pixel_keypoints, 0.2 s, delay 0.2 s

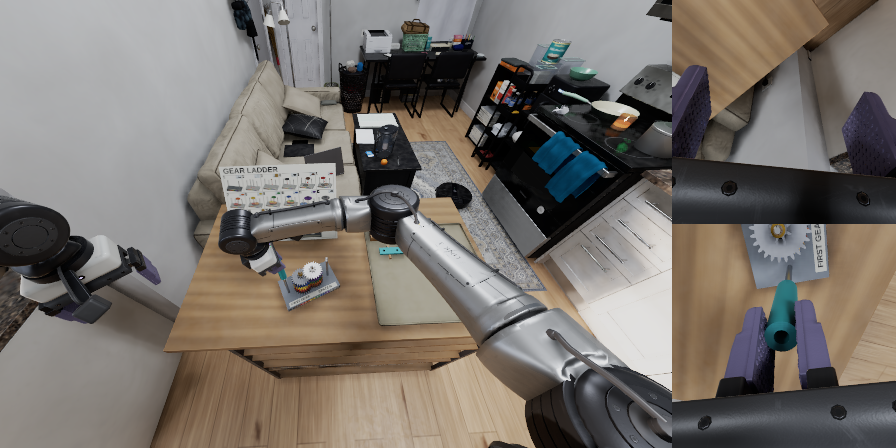R -164 109 611, 23 53 81, 45 68 -58, 18. L -378 117 390, 0 64 77, -77 49 -41, 94. Base. Head -40 50. Camera 750, 0 -64 -77

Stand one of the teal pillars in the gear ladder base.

R417531513439556502442564520 L218544500 E500500
